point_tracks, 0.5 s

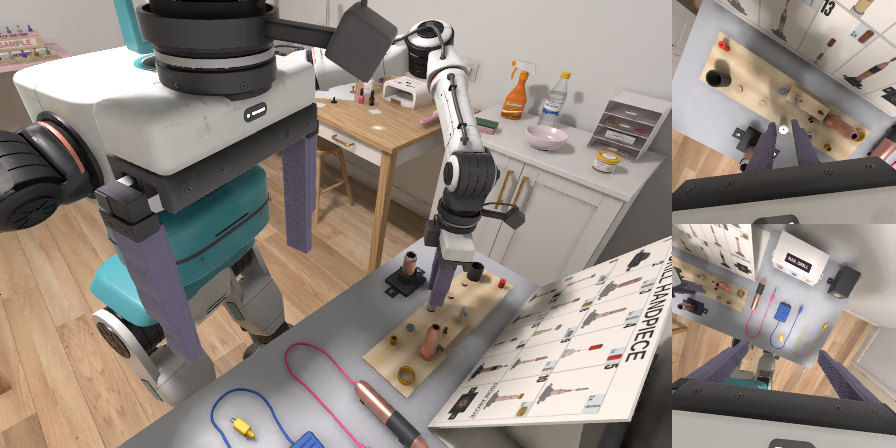R -72 48 313, -4 79 61, -52 51 -69, 128. L 192 130 717, -3 80 61, -11 60 -79, 28. Base. Camera 588, 4 -79 -61
0: (230.3, 150.4, 0.240)
1: (300.9, 234.3, 0.364)
2: (177.9, 345.4, 0.262)
10: (448.7, 243.3, 0.644)
11: (436.3, 300.7, 0.698)
12: (433.8, 281.9, 0.736)
base: (0.000, 0.000, 0.000)

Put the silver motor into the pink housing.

10: (448.7, 243.0, 0.644)
11: (435.6, 295.0, 0.708)
12: (434.4, 286.8, 0.725)
